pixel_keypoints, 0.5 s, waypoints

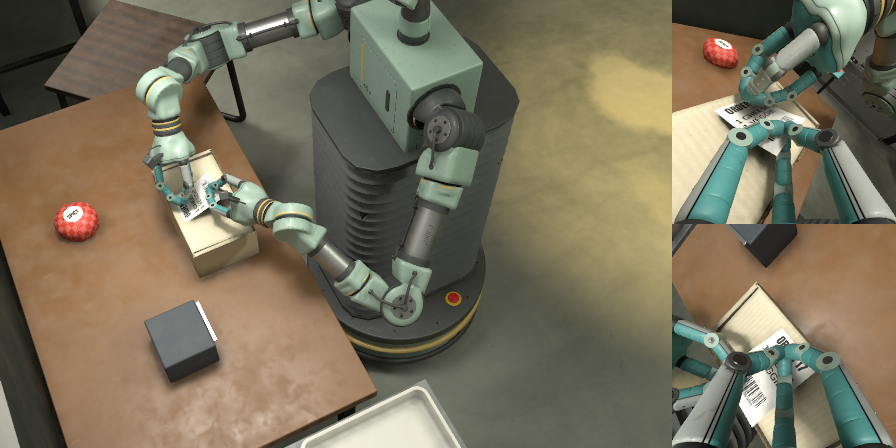R -334 -57 1756, 13 91 38, -65 -22 73, 0, tips 0 -6 146, 7 4 147, -7 5 147. L -266 -74 1760, -76 -31 57, 6 -91 -41, 0, tips 0 6 147, 6 -3 146, -7 -5 147. Base. Camera 1553, 0 -56 -83

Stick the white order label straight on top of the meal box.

R339397512354475510347471513t500503499i495498497m505499498 L416472500378442500378454500t500489494i487507492m514509491 B500500500
